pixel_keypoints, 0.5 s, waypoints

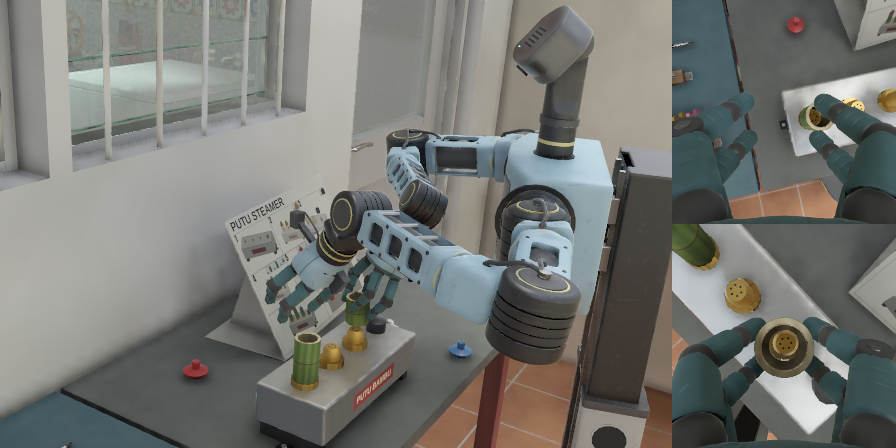R 43 148 1503, -52 84 16, -28 -34 90, 28, tips 18 -22 131, 19 23 131, -19 23 131, -19 -22 131. L -67 121 1286, -47 61 64, 69 -20 70, 47, tips 18 32 131, 19 -32 131, -19 -32 131, -19 32 131. Base. Camera 826, 7 -94 -33

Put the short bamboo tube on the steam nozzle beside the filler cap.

R557556507524641510518629501t501506498i500489497m500488497r500511497 L491547500473604501440622499t500500500i500499500m500500500r500501500 B500500500
